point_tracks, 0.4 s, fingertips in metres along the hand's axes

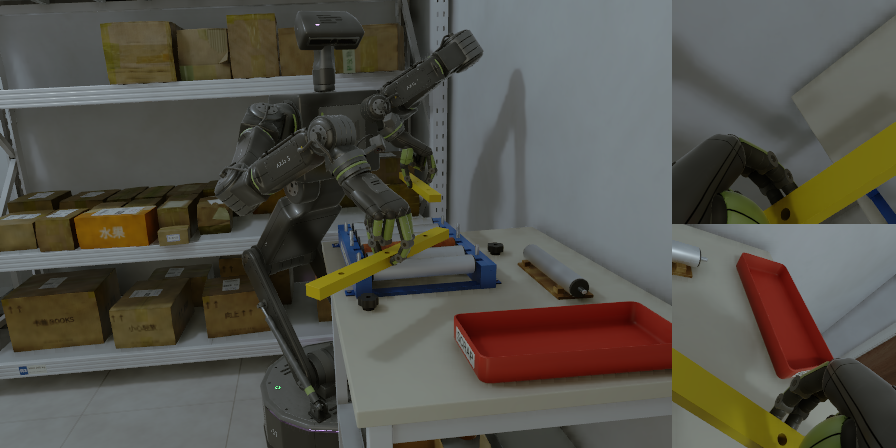R 88 50 831, 4 96 27, 73 15 -67, 23, tips 15 27 124, 24 64 126, 6 65 125, -10 43 56, -22 42 51. L 214 -108 1297, 5 97 25, -100 7 -7, 23, tips 15 -28 124, 24 -65 126, 7 -66 125, -10 -42 56, -22 -42 51. Base. Camera 380, -5 -96 -27
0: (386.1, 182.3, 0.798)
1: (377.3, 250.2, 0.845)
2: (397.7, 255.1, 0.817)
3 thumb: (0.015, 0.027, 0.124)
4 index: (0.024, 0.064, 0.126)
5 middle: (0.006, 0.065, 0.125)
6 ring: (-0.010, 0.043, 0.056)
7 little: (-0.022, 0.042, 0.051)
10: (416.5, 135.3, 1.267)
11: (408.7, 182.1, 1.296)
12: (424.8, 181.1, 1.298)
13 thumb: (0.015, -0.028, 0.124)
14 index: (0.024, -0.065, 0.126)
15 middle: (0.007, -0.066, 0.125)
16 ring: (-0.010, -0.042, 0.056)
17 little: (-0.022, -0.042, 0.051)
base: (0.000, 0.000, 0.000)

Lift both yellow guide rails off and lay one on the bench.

0: (397.9, 217.1, 0.759)
1: (392.9, 287.3, 0.801)
2: (404.8, 292.4, 0.779)
3 thumb: (0.017, 0.046, 0.118)
4 index: (0.022, 0.053, 0.123)
5 middle: (0.005, 0.058, 0.122)
7 little: (-0.021, 0.042, 0.051)
10: (416.5, 135.2, 1.268)
11: (411.3, 181.7, 1.298)
12: (421.8, 181.1, 1.300)
13 thumb: (0.017, -0.048, 0.118)
14 index: (0.023, -0.054, 0.123)
15 middle: (0.006, -0.057, 0.122)
